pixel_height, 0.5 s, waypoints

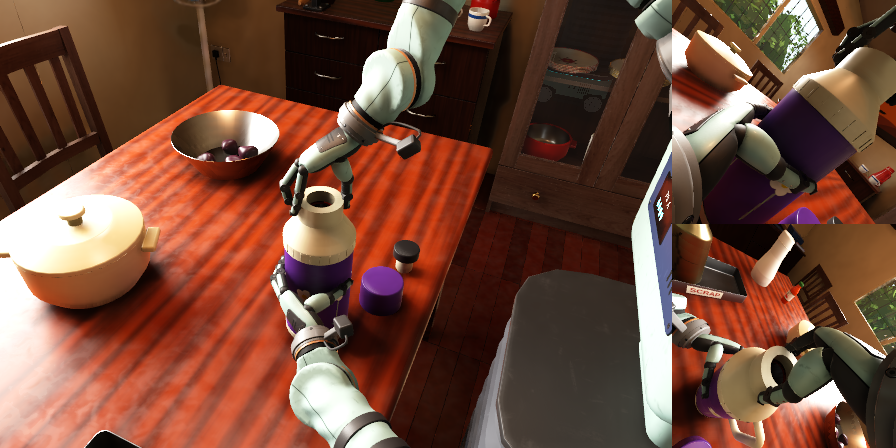R -7 418 565, 0 100 1, -98 0 -18, 60, tips 12 2 105, 18 76 108, 3 73 105. L -6 546 557, 42 -3 91, 91 0 -42, 81, tips 13 11 103, 18 -98 98, 4 -99 101. Base. Camera 674, 2 63 78, 100 -4 0

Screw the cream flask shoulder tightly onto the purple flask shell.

R319206251500559500485t505546489i499478500m500485497 L317272128499500500500t499456499i499525506m500520503 B500500500
